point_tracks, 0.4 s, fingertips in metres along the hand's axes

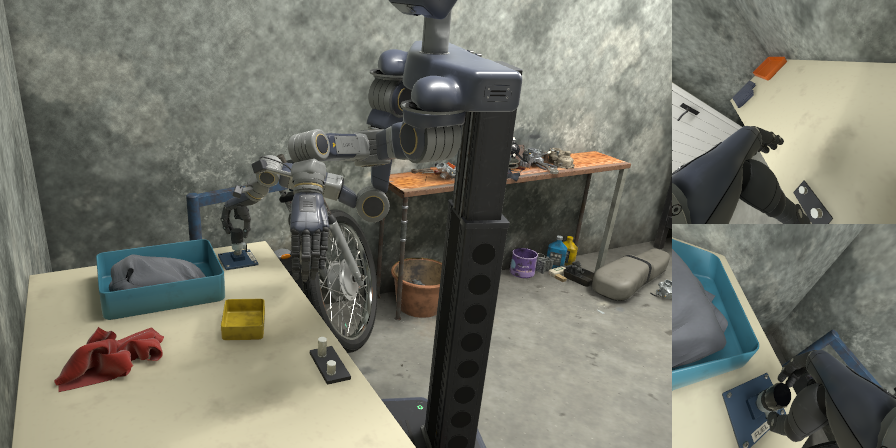R -293 22 1769, -3 92 39, -84 -23 49, 43, tips 15 18 124, 24 76 125, 6 76 125, -10 40 66, -21 39 60. L -77 74 1222, -8 91 41, -9 -41 91, 96, tips 15 12 123, 21 -106 124, 4 -106 125, -13 -107 122, -28 -104 102. Base. Camera 1602, 3 -92 -39
0: (234.9, 192.3, 1.723)
1: (244.6, 232.8, 1.754)
2: (228.5, 227.8, 1.785)
3 thumb: (0.015, 0.018, 0.124)
4 index: (0.024, 0.076, 0.125)
5 middle: (0.006, 0.076, 0.125)
6 ring: (-0.010, 0.040, 0.066)
7 little: (-0.021, 0.039, 0.060)
10: (300.5, 205.2, 1.173)
11: (296.6, 246.4, 1.275)
12: (298.3, 272.9, 1.170)
13 thumb: (0.015, 0.012, 0.123)
14 index: (0.021, -0.106, 0.124)
15 middle: (0.004, -0.106, 0.125)
16 ring: (-0.013, -0.107, 0.122)
17 little: (-0.028, -0.104, 0.102)
base: (0.000, 0.000, 0.000)

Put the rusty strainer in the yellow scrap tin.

0: (234.7, 192.8, 1.722)
1: (236.3, 235.1, 1.741)
2: (236.4, 226.5, 1.798)
7 little: (-0.022, 0.039, 0.059)
10: (300.5, 205.4, 1.173)
11: (296.6, 246.5, 1.275)
12: (298.2, 273.0, 1.170)
